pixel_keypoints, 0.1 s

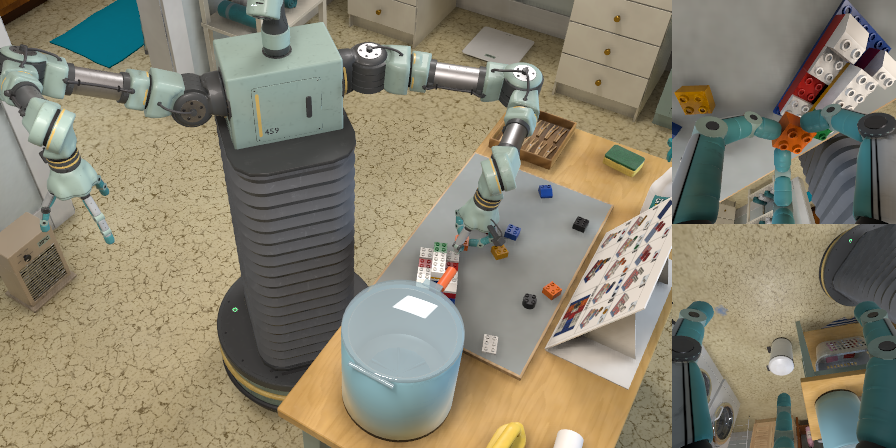R -511 -13 1515, 2 68 73, 96 -21 18, 142, tips 0 -82 147, 71 41 147, -71 41 147. L 312 48 1789, -18 66 73, -62 50 -60, 25, tips 0 26 133, 9 -6 132, -20 -14 133. Base. Camera 1426, -1 -69 -73

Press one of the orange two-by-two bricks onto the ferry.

R235425500 L637479500618533502624524497t500494497i494503496m508507495 B500500500
